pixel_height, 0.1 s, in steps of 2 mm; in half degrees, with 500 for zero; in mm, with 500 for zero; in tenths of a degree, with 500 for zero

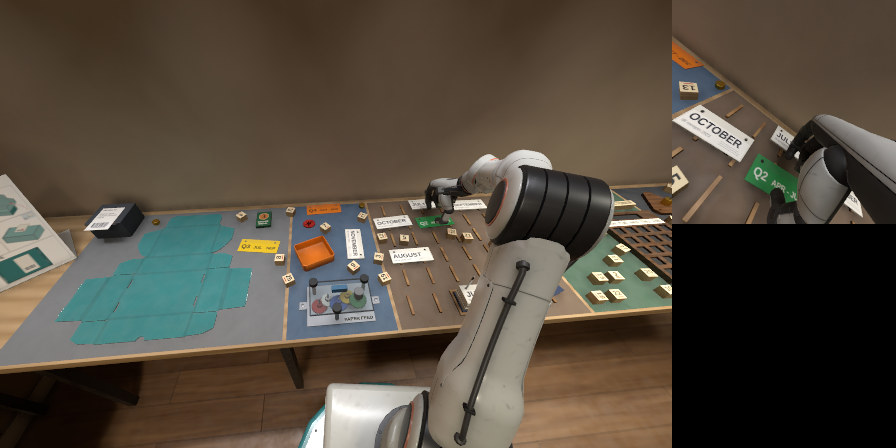R 364 625 699, -1 100 -1, -14 1 99, 34, tips 22 28 162, 22 105 163, 9 62 105, -14 57 94, -30 56 84. Base. Camera 1433, 0 69 72, 100 0 0

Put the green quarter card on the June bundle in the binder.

R427218392500500500499t500500500i500500499m500500500r500500500l500500500 B500500500
